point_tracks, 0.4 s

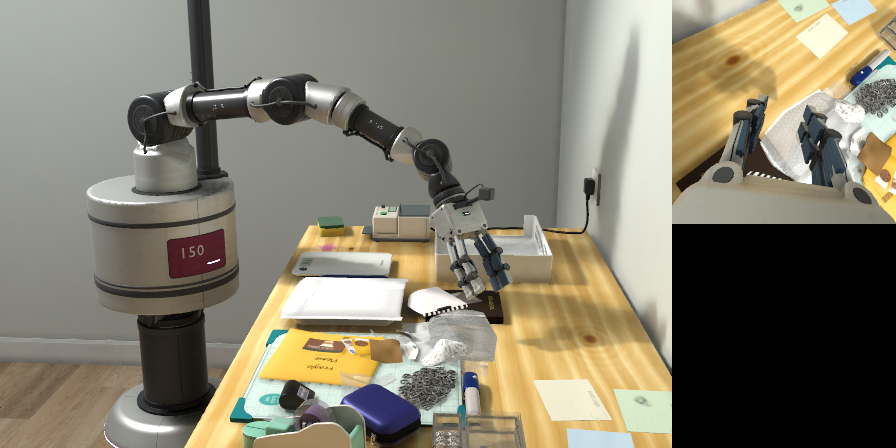R 279 107 1619, 35 89 -29, -84 16 -52, 54. Camera 633, -2 -97 -26
0: (459.8, 222.9, 1.654)
1: (500.1, 276.6, 1.638)
2: (470.1, 284.5, 1.600)

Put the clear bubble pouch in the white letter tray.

0: (459.5, 224.9, 1.651)
1: (499.8, 278.6, 1.634)
2: (469.6, 286.5, 1.596)
